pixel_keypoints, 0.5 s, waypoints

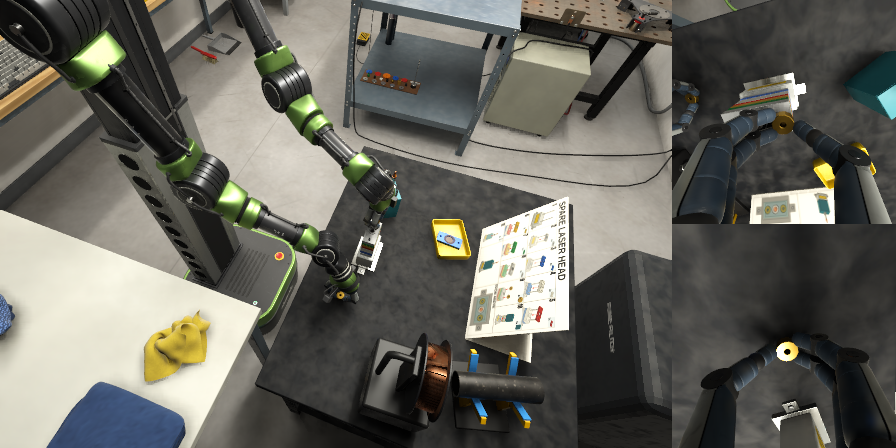R 17 221 1091, -6 54 84, -81 -52 28, 15, tips 0 -15 145, 12 17 146, -12 17 146. L 126 -12 1086, -5 57 82, 61 -63 48, 17, tips 0 19 145, 12 -18 146, -12 -14 145. Base. Camera 1054, 4 -56 -83

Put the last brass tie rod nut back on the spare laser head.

R511550394510582406504577402t500512496i500489496m500488496 L549432452547464462536482451t500509500i500489500m500486501 B500500500
